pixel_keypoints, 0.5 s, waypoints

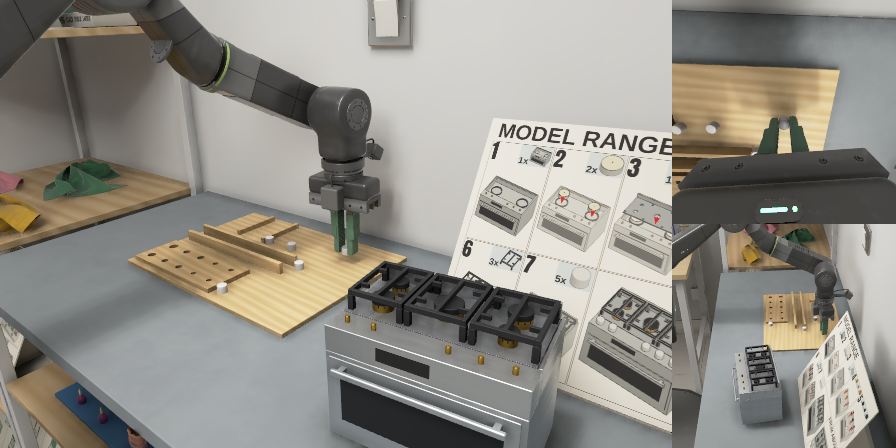R 17 36 891, 4 93 36, 83 17 -53, 15. Base. Camera 393, -4 -93 -36

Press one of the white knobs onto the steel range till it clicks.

R504344410502457410512460418 B501500500
